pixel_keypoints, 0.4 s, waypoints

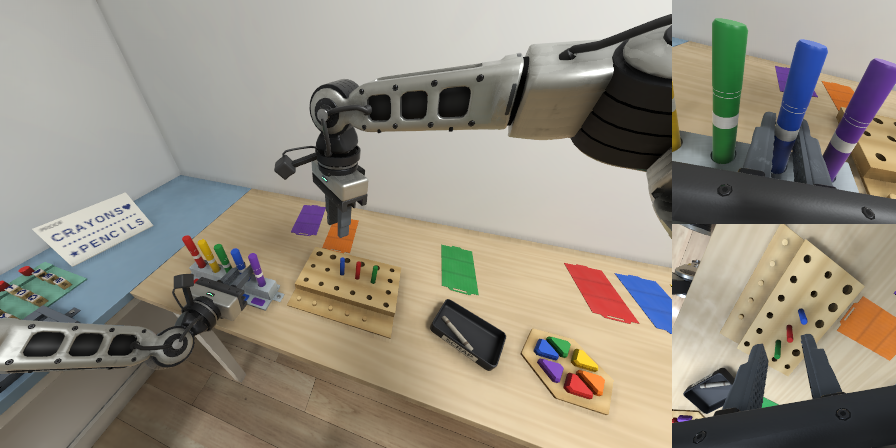R 3 1 440, 0 77 64, -48 -56 67, 32. L -225 111 557, 31 -50 81, 95 20 -24, 17. Base. Head 5 40. Camera 516, 0 -76 -64

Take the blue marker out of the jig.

R501415499507511501494488500 L368611461410555471403553464 B500500500
